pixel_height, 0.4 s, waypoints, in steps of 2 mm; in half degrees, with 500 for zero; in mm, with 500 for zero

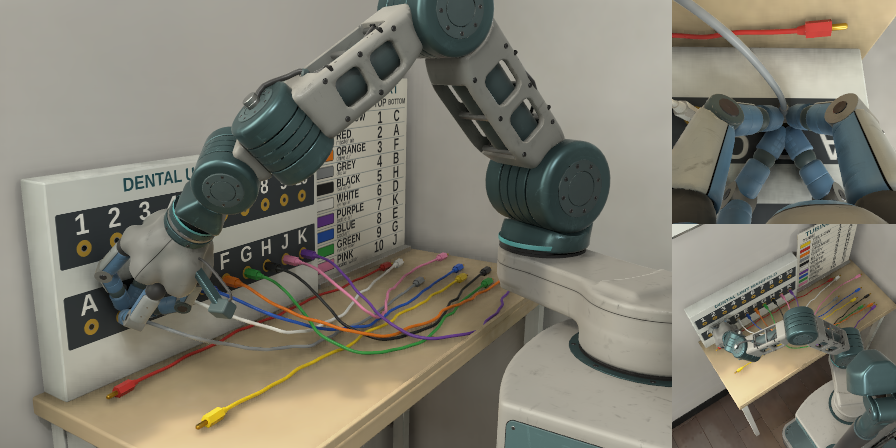R -259 288 799, -57 71 41, -82 -49 -28, 5, tips 0 -14 155, 16 0 156, 0 10 153, -8 0 153. Camera 1212, 0 23 97, 100 1 0

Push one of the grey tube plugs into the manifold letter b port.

R128302462509501514495t500521487i467500477m500476482r523500482
